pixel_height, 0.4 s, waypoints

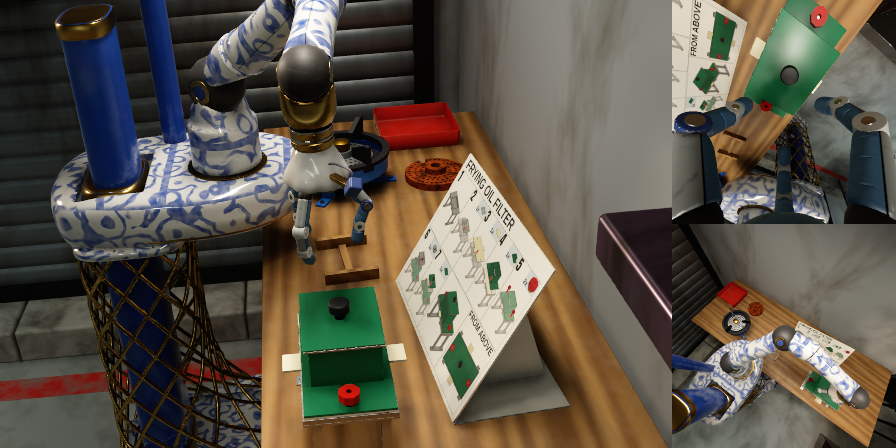R -56 618 1072, 3 100 0, -100 3 -9, 79, tips 0 -48 146, 41 24 147, -41 24 146. Base. Camera 939, -3 49 87, 100 6 0

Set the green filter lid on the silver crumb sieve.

R321229331501500500501t500500500i500500500m500500500 B500500500
